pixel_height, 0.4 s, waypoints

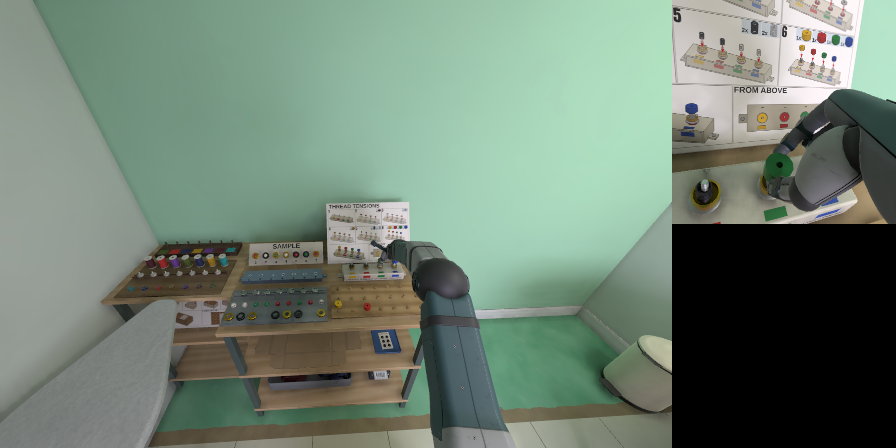R 203 674 783, -36 90 25, 56 0 83, 8, tips 7 31 123, 17 64 126, 7 44 63. Camera 764, 0 52 85, 100 0 0

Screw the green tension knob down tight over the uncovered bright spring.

R380259090514519518492t520535483i505465482m500500500
